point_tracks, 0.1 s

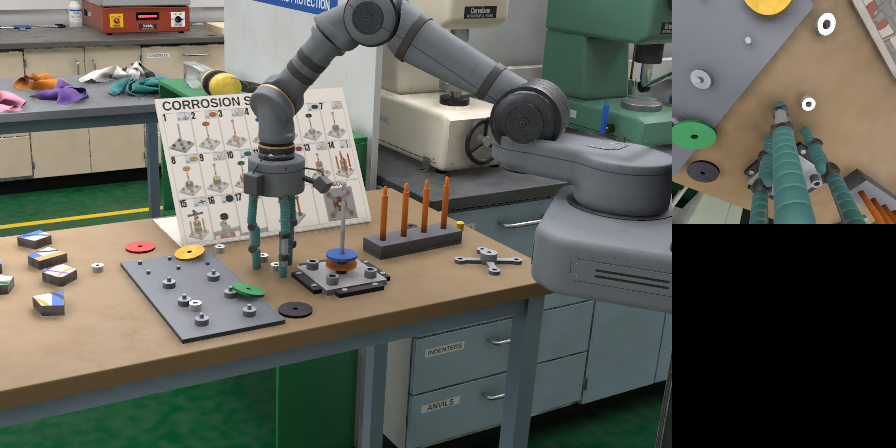R -109 71 1599, -3 95 31, -41 -29 86, 55. Camera 1401, 3 -95 -32
0: (275.3, 198.8, 1.561)
1: (282.4, 268.9, 1.566)
2: (267.9, 255.2, 1.631)

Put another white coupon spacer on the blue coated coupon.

0: (275.3, 198.8, 1.561)
1: (278.4, 265.2, 1.584)
2: (271.7, 258.8, 1.614)
